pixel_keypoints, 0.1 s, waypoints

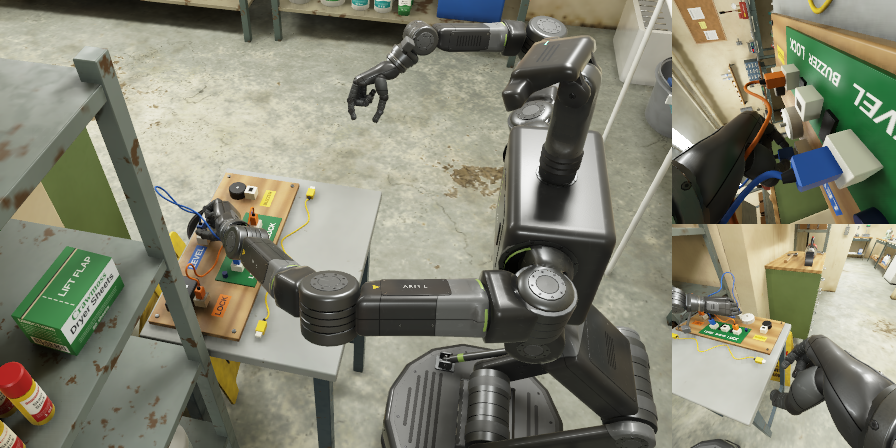R 70 -262 1425, -12 97 22, -97 -16 16, 23, tips 14 20 124, 15 73 125, 6 43 74, -10 40 66, -21 39 59. L -300 12 1346, -81 21 55, -24 74 -63, 5, tips 7 -34 122, 16 -63 126, 7 -45 63, -10 -44 56, -22 -41 51. Base. Camera 1910, -1 -68 -74

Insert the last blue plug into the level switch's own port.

R534262499537340500518336500t500500500i500501500m501501499r500500500l500500500 L406490500367515498372499502t500504500i500498500m500500500r500500500l500500500 B500500500
